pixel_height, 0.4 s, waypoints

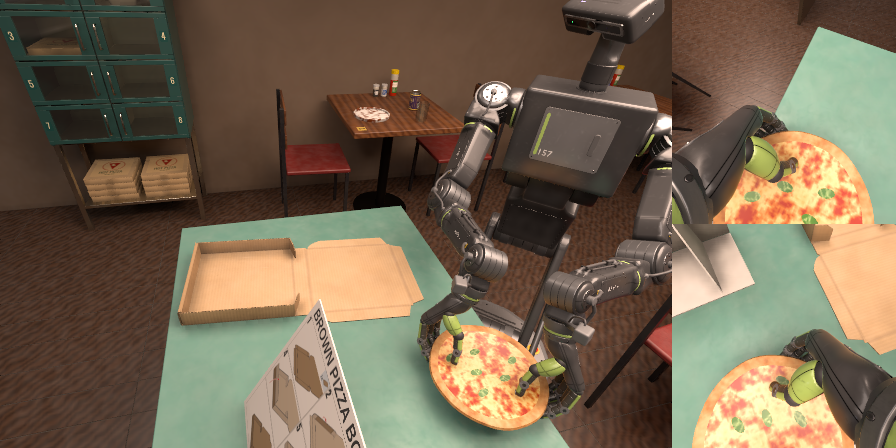R 254 683 485, 13 80 -59, -76 47 45, 36, tips 16 22 124, 21 76 126, 4 70 125, -12 67 122, -28 71 109. L 405 682 392, -58 80 -16, -76 -46 46, 35, tips 16 -22 124, 21 -76 126, 4 -69 125, -12 -67 122, -28 -72 109. Base. Camera 742, 2 58 81, 100 -4 0

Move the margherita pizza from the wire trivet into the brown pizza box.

R449338089500500500486t499504499i500496499m500501499r500500500l500499500 L538380090500500500485t499496499i500506499m500499500r500501500l500501500 B500500500
